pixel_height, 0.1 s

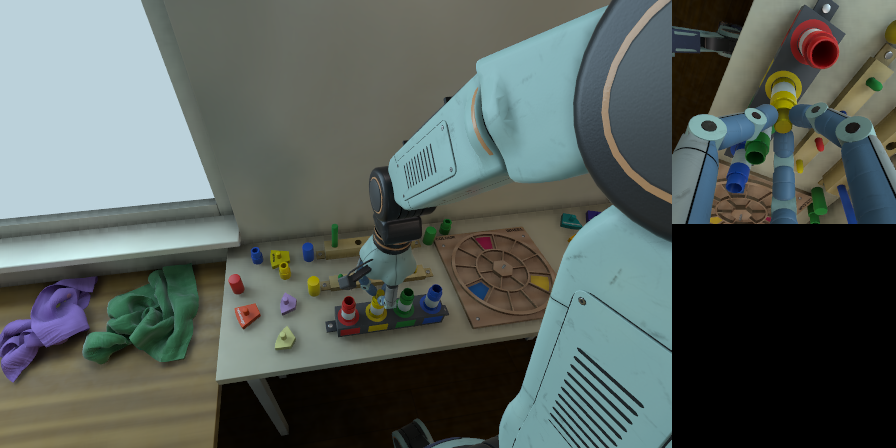R 84 546 323, -2 100 -2, -15 1 99, 12, tips 0 -15 147, 12 7 147, -12 7 147. Base. Camera 661, 0 74 67, 100 0 0

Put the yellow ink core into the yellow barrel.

R380289119500500500508t500495500i504502500m496503500 B500500500
